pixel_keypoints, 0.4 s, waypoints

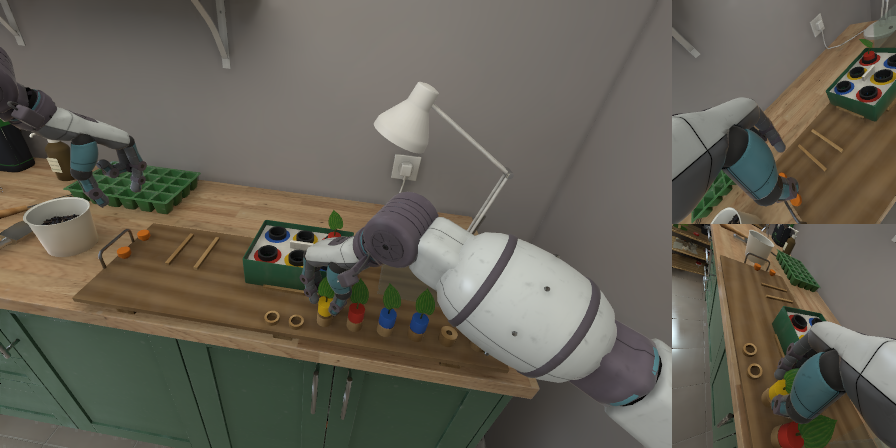R -20 145 628, -8 83 56, -67 -45 58, 24, tips 21 34 154, 34 77 155, 9 80 154. L -426 -66 635, -8 82 56, -47 47 -75, 28, tips 22 -25 153, 22 -91 155, 9 -54 93. Base. Camera 1488, 8 -82 -56

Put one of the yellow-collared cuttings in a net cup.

R491479476492564487483553472t501508498i499498499m500496499 L263358500270457496296440503t500500500i500500500m500500500 B500500500
